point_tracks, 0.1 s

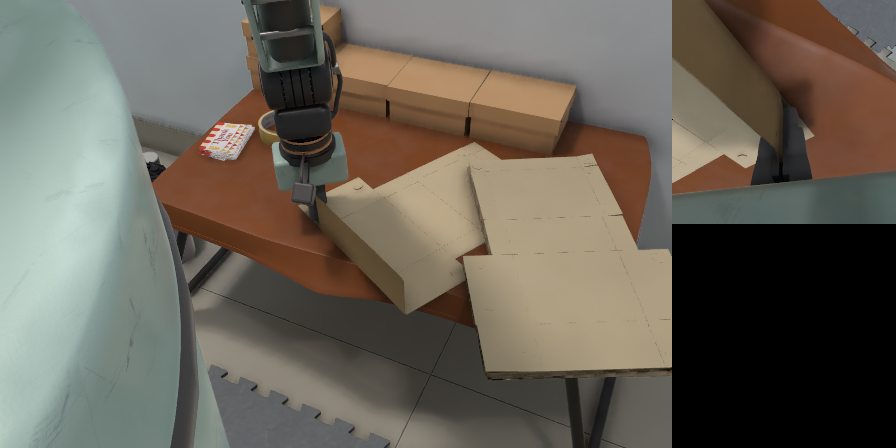R -22 -1 888, 10 73 68, -99 17 -4, 0. Camera 579, -6 -75 -66
0: (307.6, 151.5, 0.806)
1: (326.2, 221.2, 0.888)
2: (311.6, 223.7, 0.887)

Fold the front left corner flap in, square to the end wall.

0: (314.1, 152.7, 0.805)
1: (331.8, 223.8, 0.885)
2: (317.4, 222.2, 0.890)
